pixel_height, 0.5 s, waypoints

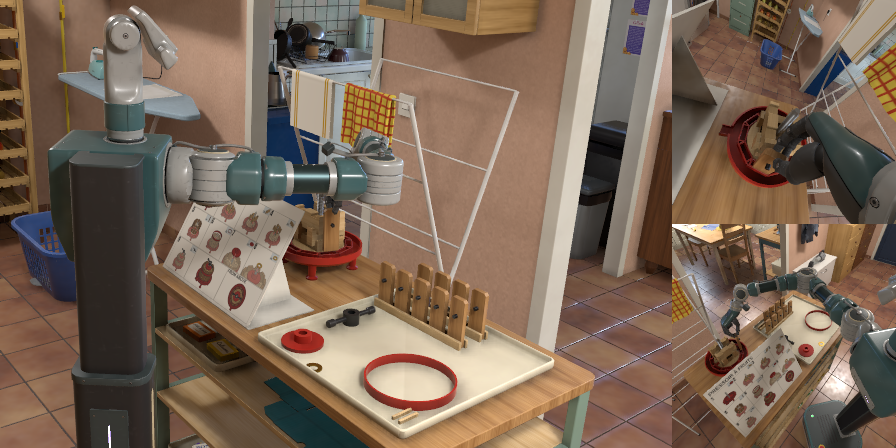R 31 706 2041, -16 99 -7, -35 1 94, 6, tips 15 33 124, 24 54 125, 6 54 125, -10 43 55, -22 42 51. Base. Camera 903, 2 35 94, 100 -5 0

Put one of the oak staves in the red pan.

R332207194497500503494t501518494i498493497m499491495r500500500l501500501 B500500500
